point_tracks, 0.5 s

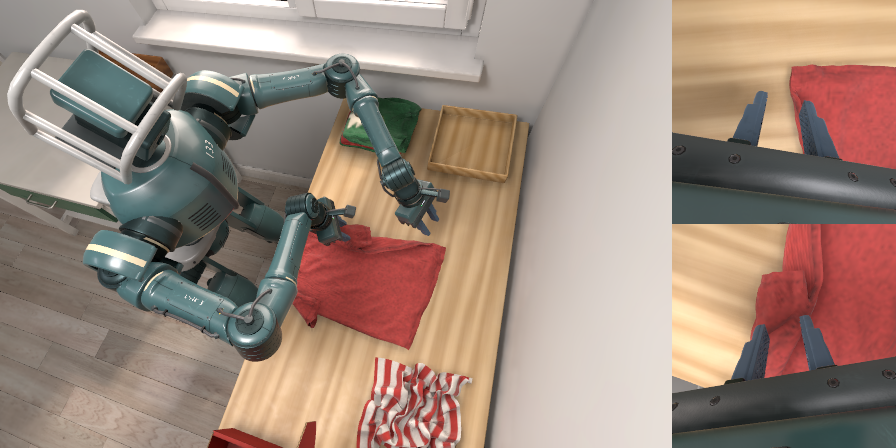R 20 18 1052, 47 26 85, 22 89 -39, 34. L 248 1 1021, 51 54 67, -56 80 -22, 36. Base. Camera 1045, -14 -42 -89
0: (320.6, 217.6, 0.950)
1: (340.3, 220.8, 1.062)
2: (344.8, 238.7, 1.041)
10: (411.6, 196.7, 0.940)
11: (423.4, 231.8, 1.015)
12: (434.0, 214.9, 1.027)
base: (0.000, 0.000, 0.000)

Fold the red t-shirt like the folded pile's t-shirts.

0: (336.7, 204.0, 0.991)
1: (357.7, 210.3, 1.098)
2: (358.7, 228.0, 1.077)
10: (421.2, 217.4, 0.952)
11: (437.2, 248.5, 1.024)
12: (443.3, 229.9, 1.041)
